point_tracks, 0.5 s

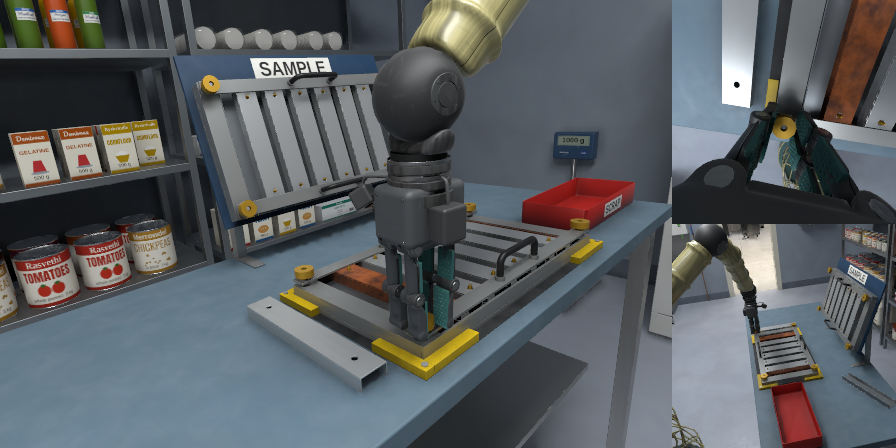R 95 97 468, 7 95 30, 83 -22 51, 26. Base. Camera 295, -8 -95 -29
0: (418.3, 206.6, 0.432)
1: (404.6, 317.0, 0.456)
2: (434.4, 303.5, 0.480)
base: (0.000, 0.000, 0.000)

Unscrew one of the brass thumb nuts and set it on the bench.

0: (417.9, 206.9, 0.432)
1: (426.9, 318.8, 0.449)
2: (414.0, 303.2, 0.484)
